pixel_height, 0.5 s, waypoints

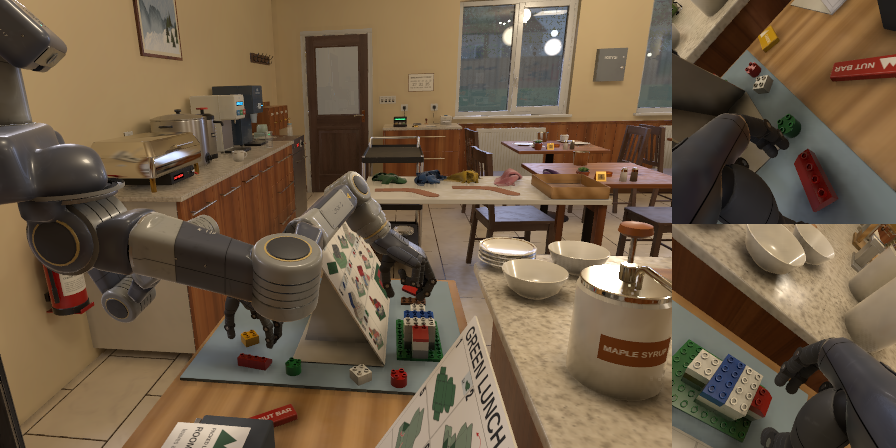R 130 397 834, 0 100 0, 99 0 -13, 42, tips 14 18 124, 23 75 125, 6 75 125, -10 40 66, -21 39 60. L -188 482 821, -1 100 1, -95 -1 32, 77, tips 15 -1 125, 24 -93 126, 6 -93 125, -10 -41 66, -21 -39 60. Base. Camera 548, -1 29 96, 100 3 0

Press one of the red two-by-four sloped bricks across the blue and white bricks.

R404291151499501499501t500500500i500500500r500500500l500500500 L252345053499500499500t500501500i500501500m500500500r500501500l500500500 B500500500
